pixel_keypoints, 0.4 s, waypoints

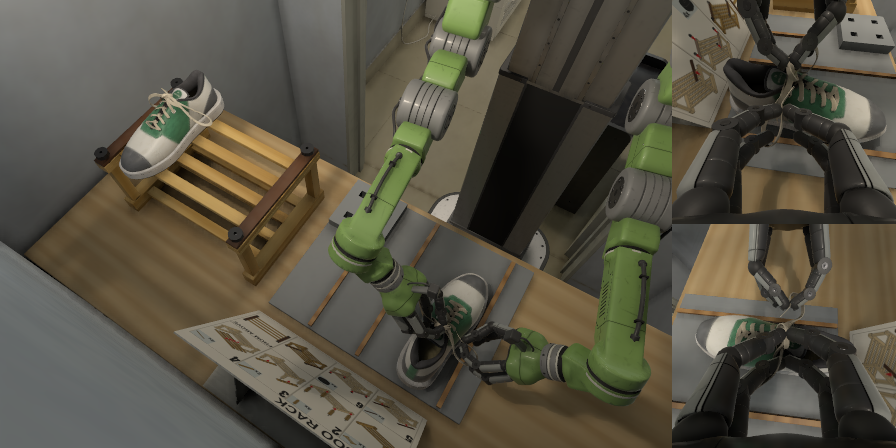R 187 189 922, 61 61 50, -44 79 -44, 0, tips 18 -4 144, 18 10 144, -18 6 144, -18 -5 142. L 259 236 919, -65 4 76, 45 -79 42, 0, tips 18 5 144, 18 -10 144, -18 -19 146, -18 20 147. Base. Camera 1024, -4 -49 -87

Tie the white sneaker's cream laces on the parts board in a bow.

R565594491597641498594654495t500509495i500486493m500491496r500507497 L691703494634677498631691499t500491495i500514493m500500500r500500500 B500500500
